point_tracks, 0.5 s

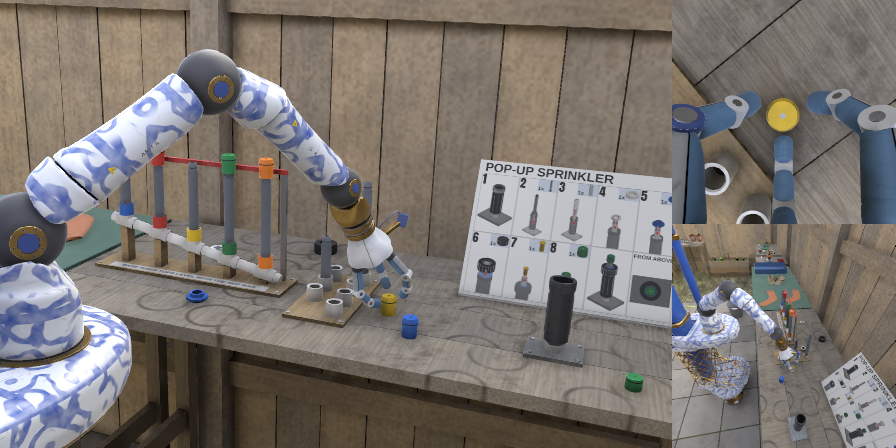R 101 132 1444, 37 79 49, 8 50 -86, 44, tips 0 -30 146, 26 15 147, -26 15 147. Base. Camera 581, 3 -96 -28
0: (365.5, 243.1, 1.385)
1: (384.5, 281.7, 1.472)
2: (389.3, 300.8, 1.416)
3: (0.000, -0.030, 0.146)
4: (0.026, 0.015, 0.147)
5: (-0.026, 0.015, 0.147)
base: (0.000, 0.000, 0.000)

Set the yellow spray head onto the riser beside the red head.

0: (364.7, 252.1, 1.390)
1: (384.4, 292.2, 1.470)
2: (387.9, 306.8, 1.429)
3: (0.000, -0.023, 0.146)
4: (0.018, 0.011, 0.147)
5: (-0.019, 0.011, 0.147)
